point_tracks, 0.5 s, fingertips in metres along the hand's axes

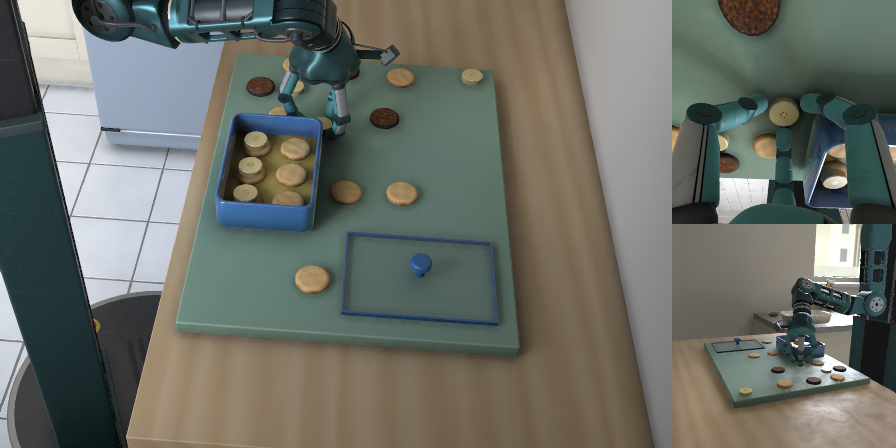R -21 -156 1384, -5 69 72, -50 61 -61, 40, tips 0 -28 152, 25 14 153, -24 14 153. Base. Camera 1829, 4 -70 -72
0: (323.8, 51.5, 1.298)
1: (331.0, 107.4, 1.402)
2: (310.4, 129.1, 1.366)
3 thumb: (0.000, -0.028, 0.152)
4 index: (0.025, 0.014, 0.153)
5 middle: (-0.024, 0.014, 0.153)
base: (0.000, 0.000, 0.000)

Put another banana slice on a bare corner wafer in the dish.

0: (323.5, 52.5, 1.299)
1: (328.9, 110.3, 1.400)
2: (312.0, 127.9, 1.370)
3 thumb: (0.000, -0.023, 0.152)
4 index: (0.020, 0.011, 0.153)
5 middle: (-0.019, 0.011, 0.153)
